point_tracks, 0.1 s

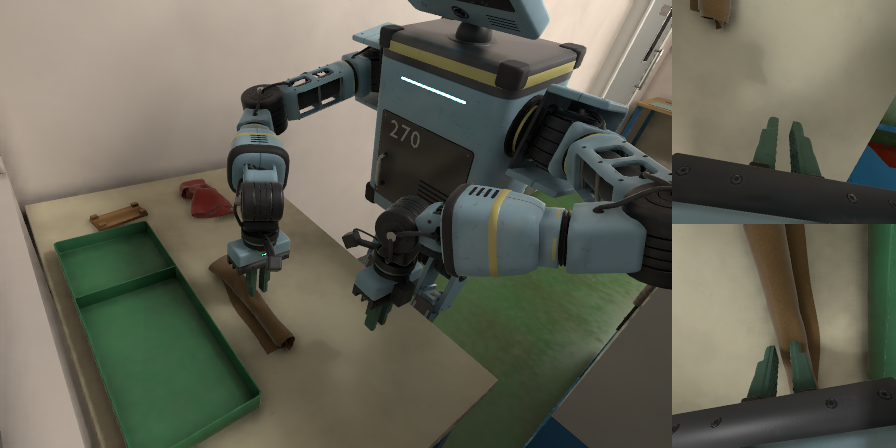R -162 131 799, -15 82 55, -77 25 -58, 16. L 72 171 694, -15 82 55, 77 -25 59, 15. Base. Camera 1465, 15 -82 -55
0: (258.8, 240.0, 0.733)
1: (264.0, 283.4, 0.810)
2: (248.6, 289.3, 0.789)
10: (390.3, 267.7, 0.629)
11: (381.8, 314.8, 0.705)
12: (368.0, 322.4, 0.684)
base: (0.000, 0.000, 0.000)

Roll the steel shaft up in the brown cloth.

0: (248.5, 245.9, 0.723)
1: (255.1, 288.9, 0.800)
2: (239.3, 295.3, 0.780)
10: (390.1, 268.5, 0.629)
11: (381.6, 315.4, 0.705)
12: (367.8, 323.1, 0.684)
